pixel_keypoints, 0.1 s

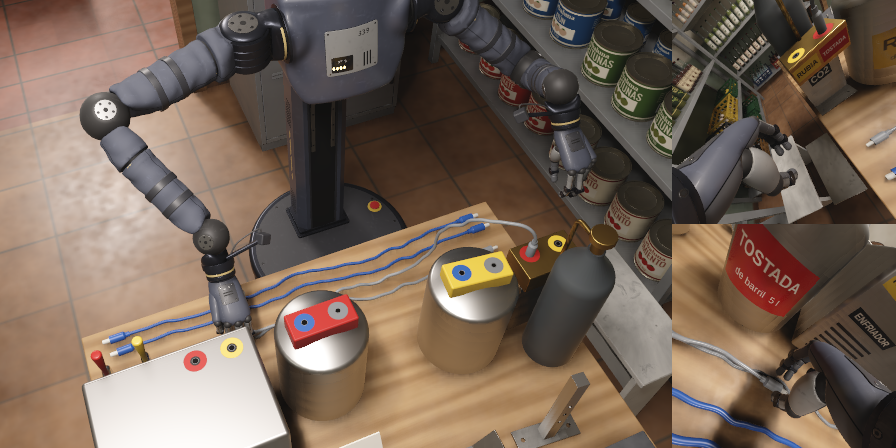R -200 221 1518, -2 64 77, 36 72 -59, 23, tips 15 28 124, 23 66 126, 6 66 125, -10 40 66, -21 40 59. L 495 -87 1585, 1 60 80, -39 -74 55, 28, tips 15 -25 124, 24 -68 125, 6 -68 126, -10 -40 66, -22 -39 59. Base. Camera 2165, 1 -60 -80

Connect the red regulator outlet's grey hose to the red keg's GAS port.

R400612507403649504408670507t500500500i500500500m500500500r500500500l500500500 L735385500714426501728453499t500500500i500500500m500500500r500500501l500499500 B500500500
